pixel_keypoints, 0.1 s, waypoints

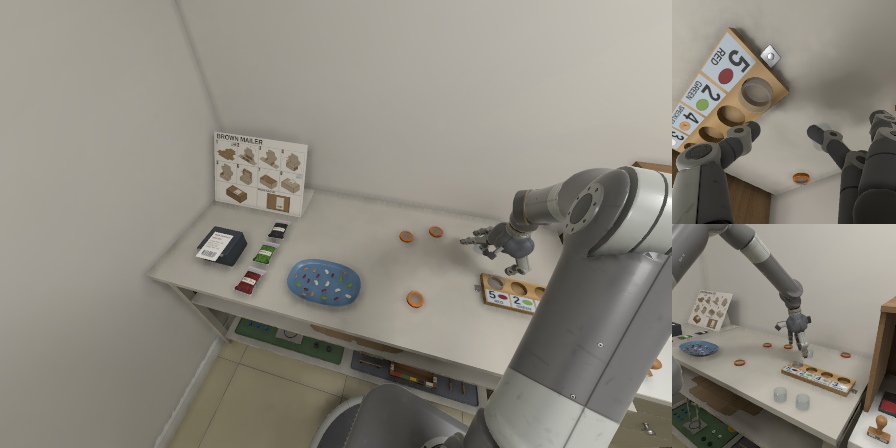R 540 121 823, 20 58 79, -50 -63 59, 63, tips 0 -44 176, 30 114 166, 0 42 178, -30 113 166. Base. Camera 763, 0 -68 -73

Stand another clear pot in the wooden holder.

R672512532670557524646528529t500499500i500509493m500501500r500509493 B500500500
